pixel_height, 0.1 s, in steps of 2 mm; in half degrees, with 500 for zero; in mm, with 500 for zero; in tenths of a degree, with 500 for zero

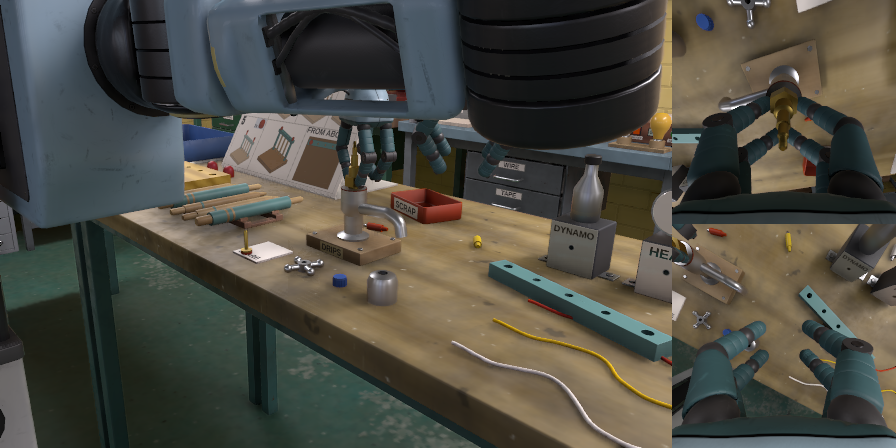R 154 126 675, 12 91 38, 95 0 -30, 37, tips 18 -26 131, 19 27 131, -19 26 131, -19 -26 131. L 47 195 877, 0 100 0, -43 1 90, 21, tips 19 18 130, 19 -19 131, -19 -6 127, -19 6 127. Base. Camera 1174, 0 30 95, 100 -1 0

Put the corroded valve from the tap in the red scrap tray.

R463155524500500500499t500499500i500500500m500500500r500500500 L358173490500424500485t500485494i500522491m500508496r500491495 B500500500
